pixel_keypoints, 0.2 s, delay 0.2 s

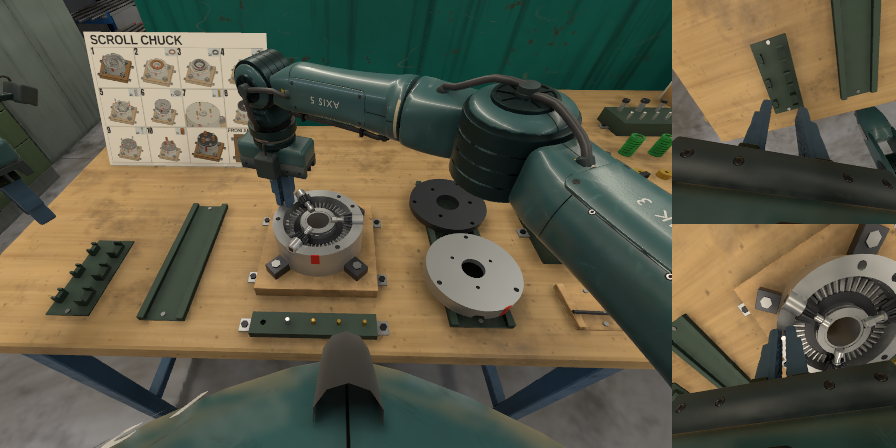R -92 -46 549, 0 69 73, 95 22 -21, 6. L -433 -21 435, 0 67 74, 86 38 -35, 29. Base. Head 2 47. Camera 1331, 0 -68 -73

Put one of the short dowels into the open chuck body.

R439373500439457503459464497
